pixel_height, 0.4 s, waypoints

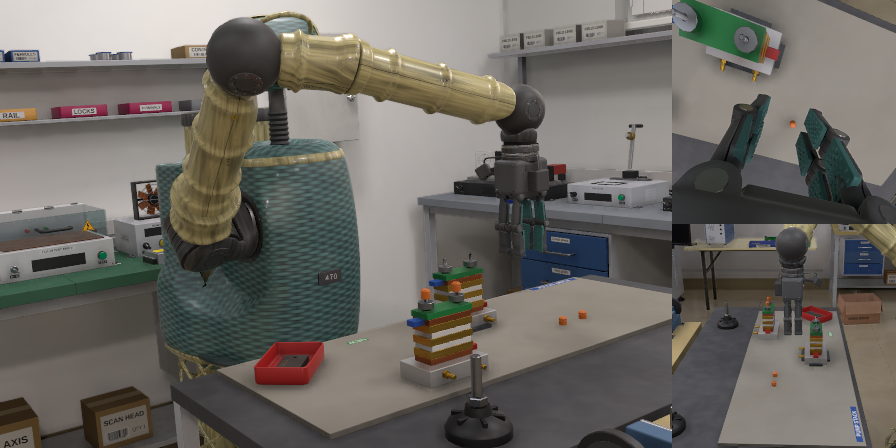R 312 255 1348, 0 100 1, 82 -1 57, 42. Camera 410, -1 15 99, 100 6 0

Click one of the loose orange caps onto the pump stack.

R557257122500404499500
